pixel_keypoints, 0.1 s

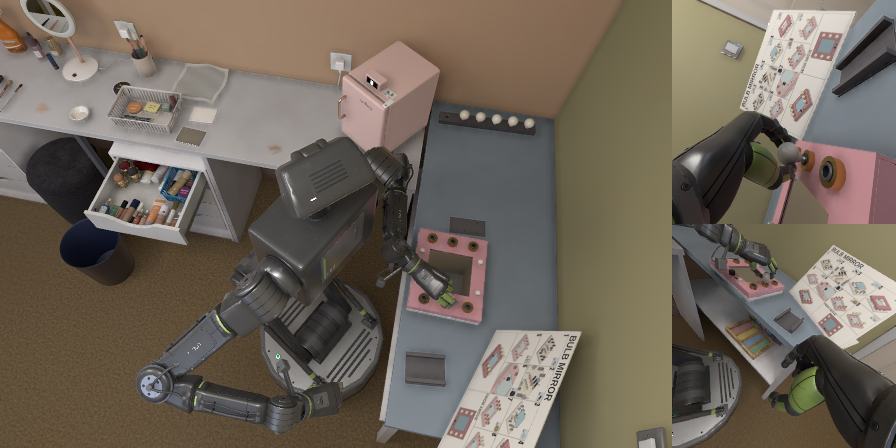R -27 441 1268, -2 24 97, 98 -18 6, 26, tips 15 18 124, 15 75 126, 6 43 74, -10 40 66, -21 39 59. L 332 221 1429, 65 43 63, -42 -48 77, 29, tips 14 -27 123, 24 -70 125, 6 -71 126, -10 -43 56, -22 -42 51. Base. Camera 1441, 0 -49 -87

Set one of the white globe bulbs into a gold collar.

R489751500482747500496741500t500500500i500500500m500500500r500500500l499500500 L588577509606602499610613506t500492498i499505499m500508498r500501500l500500500 B500500500
